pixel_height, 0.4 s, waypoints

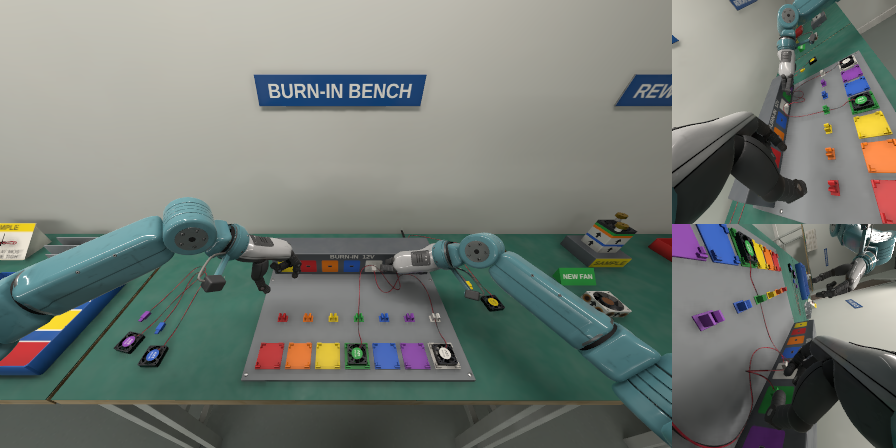R 167 468 415, -9 84 54, -100 -9 -2, 15, tips 17 26 106, 17 68 108, 7 44 74. L -121 397 321, 3 100 2, -82 3 -57, 33, tips 15 -13 124, 15 -80 125, 7 -43 74. Base. Head 0 37. Camera 517, 0 60 80, 100 0 0

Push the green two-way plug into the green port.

R407249155462499498501t501500500i500500500m500500500 L277265168500500500501t501500500i501499501m500500500 B500500500
